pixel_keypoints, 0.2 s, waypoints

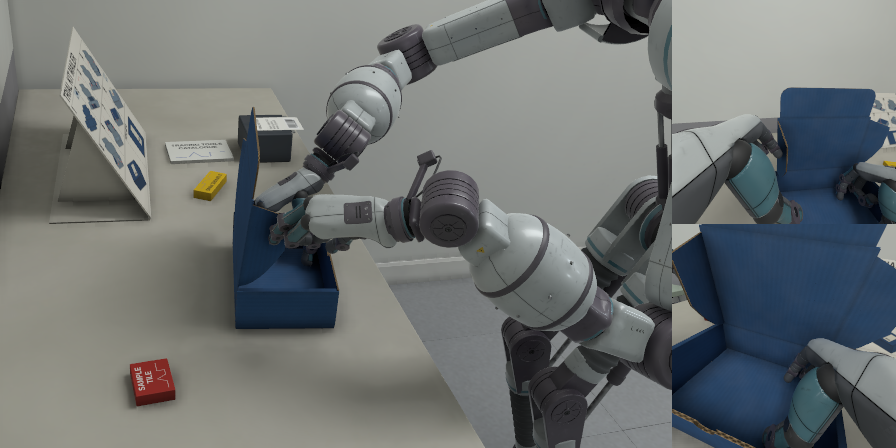R -106 60 1368, -4 99 14, -98 -1 -19, 51, tips 25 8 153, 24 105 154, 9 54 92. L -47 26 1152, -46 38 80, 89 16 43, 52, tips 21 -9 153, 20 -108 155, 9 -54 93. Base. Camera 772, 10 -86 -50

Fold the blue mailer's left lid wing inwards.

R442469509459562510426563512t496503501i498501501m500500499 L492457541466520524431502521t500499500i502504500m500500501 B500500500
